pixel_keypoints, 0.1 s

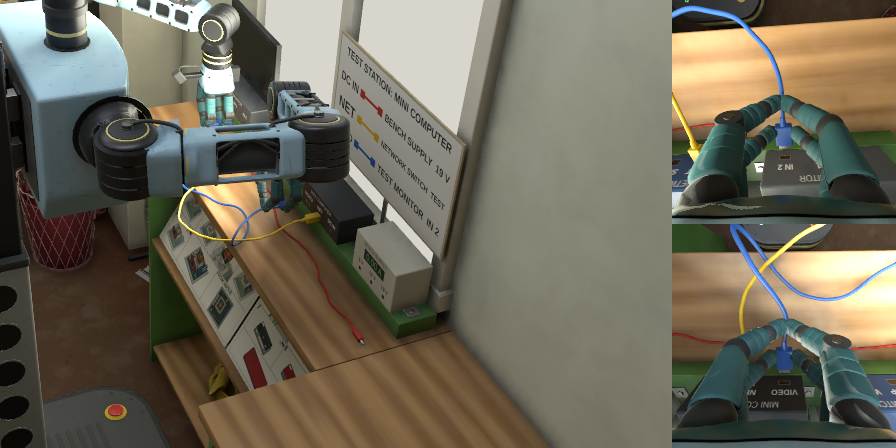R -114 -39 1897, -15 81 57, -46 -56 69, 0, tips 19 -3 131, 19 6 132, -19 14 131, -19 -14 131. L -258 -217 2114, -13 80 58, -39 -58 71, 0, tips 19 2 131, 19 -7 131, -19 -15 131, -19 14 130. Base. Camera 1168, 10 -80 -59

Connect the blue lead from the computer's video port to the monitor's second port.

R448387501t500537467i500452446m500451453r500549453 L383269501378340502382349500t500463466i500548447m500548453r500453454 B500500500
